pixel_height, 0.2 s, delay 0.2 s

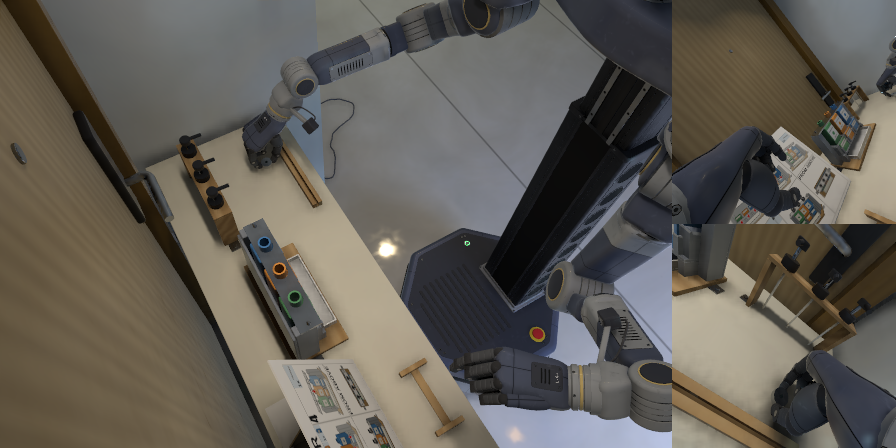R -179 1042 771, 0 100 0, -87 0 -49, 10, tips 15 29 124, 15 64 125, 6 44 69, -10 40 61, -21 40 55. L 194 806 203, -57 82 10, 80 58 -16, 26, tips 15 -18 125, 15 -76 125, 6 -43 74, -10 -40 66, -21 -39 60. Base. Camera 1058, -1 87 50, 100 1 0

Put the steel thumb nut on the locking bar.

R264158033500499500490t501511497i502489497m500500496r500500497l500501497 L471372252500500500501t500500500i500500499m499500500r500500500l500501500 B500500500
